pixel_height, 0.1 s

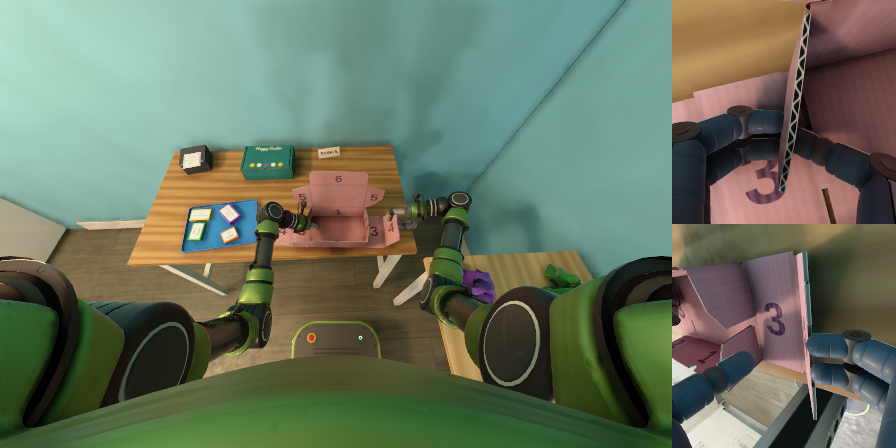R 227 776 440, -58 81 4, 81 59 -5, 38, tips 0 -30 129, 12 24 127, -12 26 127. L -121 840 472, 16 88 45, 94 0 -34, 0, tips 0 7 127, 12 -7 129, -12 -8 129. Base. Head 0 61. Camera 848, 0 87 49, 100 0 0

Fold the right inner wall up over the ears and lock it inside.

R386225045500495499502t500500500i500503502m500500504 L308224001499500499500t500491494i500507496m500507498 B500500500 E499500
